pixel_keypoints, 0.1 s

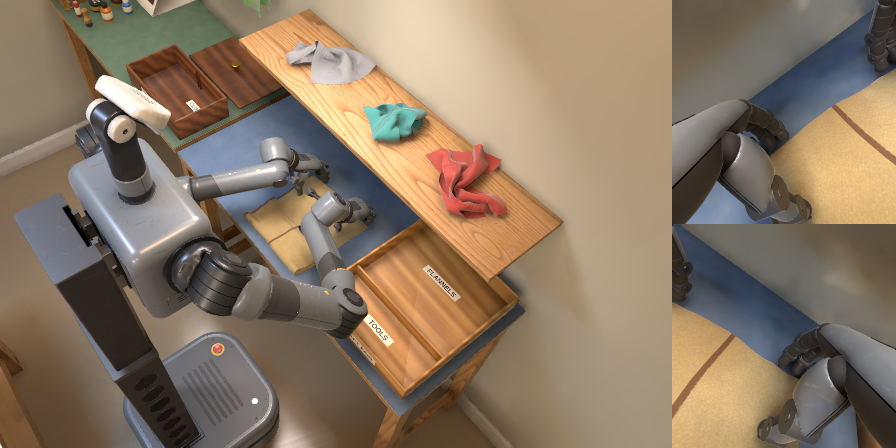R 41 -8 1711, -8 50 86, 79 -49 37, 66, tips 17 5 123, 27 88 125, 6 88 125, -16 88 121. L -74 -121 1784, 3 61 79, -79 50 -35, 73, tips 16 -2 123, 28 -91 125, 6 -91 124, -17 -92 121. Base. Camera 2259, 5 -57 -82

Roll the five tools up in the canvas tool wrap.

R517462501502504502523485500t500500500i500500500m500500500r500500500 L474398501463451500489427502t500502500i501498500m500498500r499498500 B500500500
